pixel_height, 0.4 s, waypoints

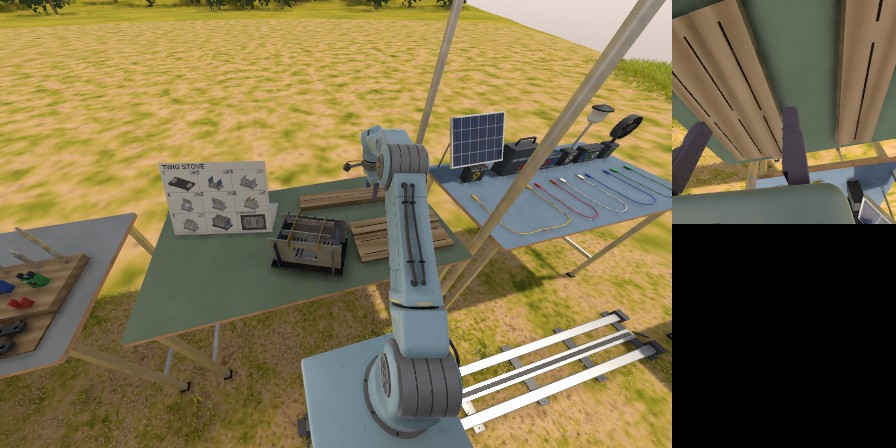R 134 555 751, 1 100 0, -19 0 98, 72. Base. Camera 742, 0 72 69, 100 0 0

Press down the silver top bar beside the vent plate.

done
